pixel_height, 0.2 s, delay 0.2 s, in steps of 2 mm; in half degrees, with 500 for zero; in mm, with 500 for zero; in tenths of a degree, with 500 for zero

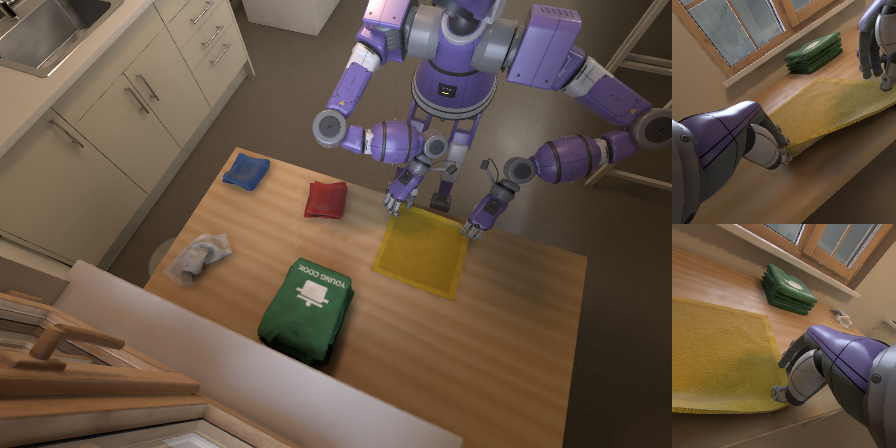R 129 960 511, -1 98 -19, -82 -12 -57, 31, tips 15 24 124, 21 69 125, 4 69 125, -13 70 122. L 311 965 431, -21 97 -15, 57 24 79, 0, tips 15 -41 124, 22 -51 126, 4 -46 125, -12 -47 122. Base. Camera 1816, -7 90 44, 100 8 0

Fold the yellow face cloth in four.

R402206431510491499499t500500500i500501500m500500500r500500500 L465230425t507457473i495529484m501512493r500500500
